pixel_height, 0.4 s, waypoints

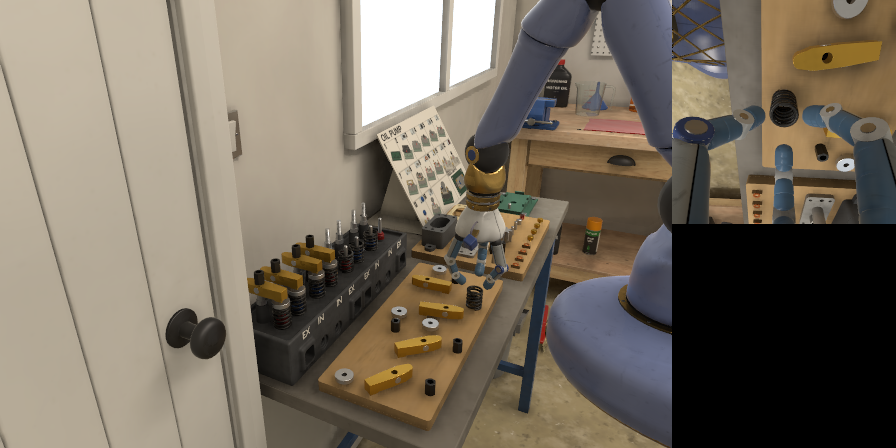R 256 504 877, 0 100 1, -56 -1 83, 39, tips 0 -28 147, 24 14 146, -24 14 146. Base. Camera 594, -1 40 92, 100 3 0

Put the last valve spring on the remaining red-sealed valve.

R474289059500500500499t500500500i500500500m500500500 B500500500
